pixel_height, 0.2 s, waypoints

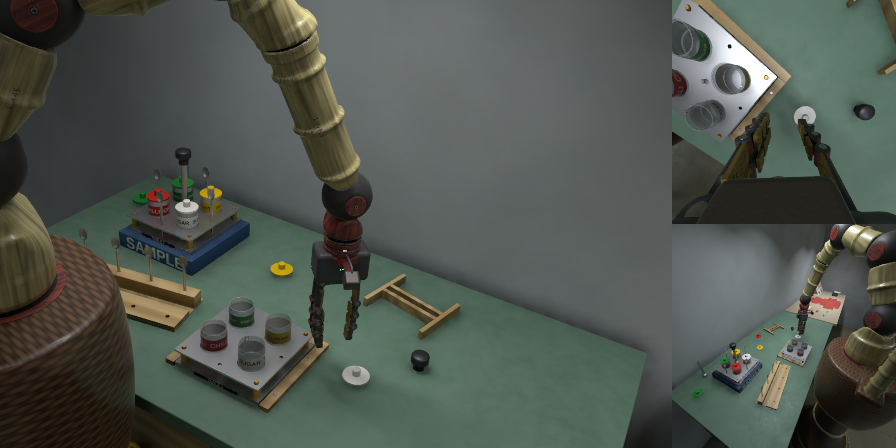R 57 784 980, 0 100 1, 97 0 24, 45. Base. Camera 896, 4 50 87, 100 -8 0

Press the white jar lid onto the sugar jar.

R351342086500500499500 B500500500
